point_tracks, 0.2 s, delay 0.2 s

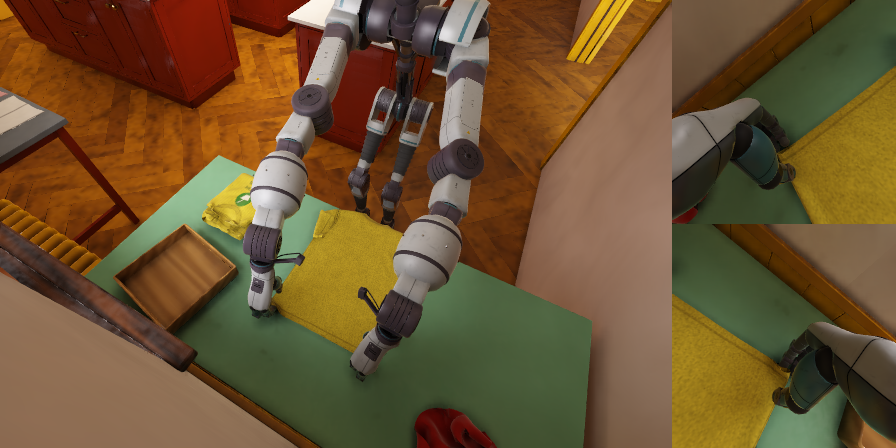R -191 229 982, 9 34 94, -40 88 -28, 35, tips 22 30 153, 30 86 155, 6 86 155. L 90 361 897, 13 35 93, 54 -81 23, 35, tips 21 -30 153, 30 -86 155, 6 -85 155. Base. Camera 974, 2 -58 -82
0: (260.9, 292.1, 0.870)
1: (277.0, 289.1, 0.990)
2: (269.0, 306.0, 0.975)
3: (0.022, 0.030, 0.153)
4: (0.030, 0.086, 0.155)
5: (0.006, 0.086, 0.155)
10: (365.1, 352.4, 0.786)
11: (372.1, 342.7, 0.904)
12: (361.9, 360.3, 0.891)
13: (0.021, -0.030, 0.153)
14: (0.030, -0.086, 0.155)
15: (0.006, -0.085, 0.155)
base: (0.000, 0.000, 0.000)

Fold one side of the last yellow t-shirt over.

0: (261.2, 291.2, 0.869)
1: (277.2, 288.5, 0.988)
2: (269.3, 305.0, 0.973)
3: (0.021, 0.030, 0.153)
4: (0.030, 0.085, 0.155)
5: (0.006, 0.085, 0.155)
10: (365.0, 352.3, 0.786)
11: (372.0, 342.7, 0.904)
12: (361.9, 360.2, 0.891)
14: (0.030, -0.085, 0.155)
base: (0.004, 0.000, 0.000)
